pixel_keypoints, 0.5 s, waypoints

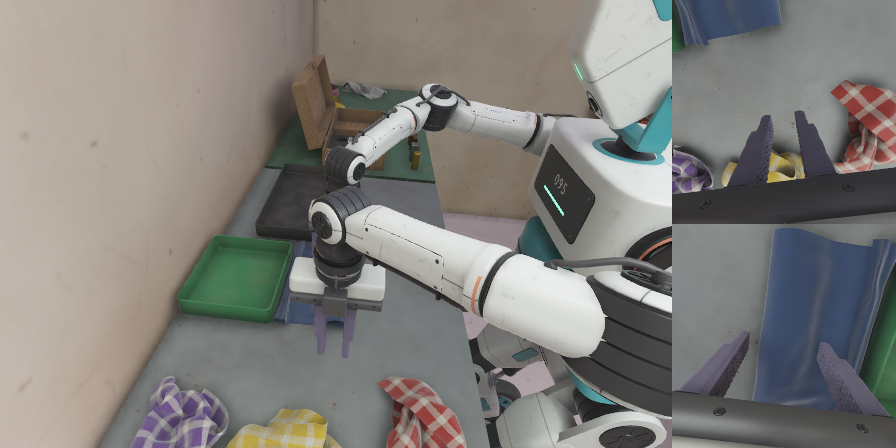R 6 101 850, -4 81 58, -99 -10 7, 85. L -4 199 616, -4 81 58, 99 10 -7, 28. Base. Camera 624, 4 -81 -58

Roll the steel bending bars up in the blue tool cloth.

R503520523524584521479577521 B500500500
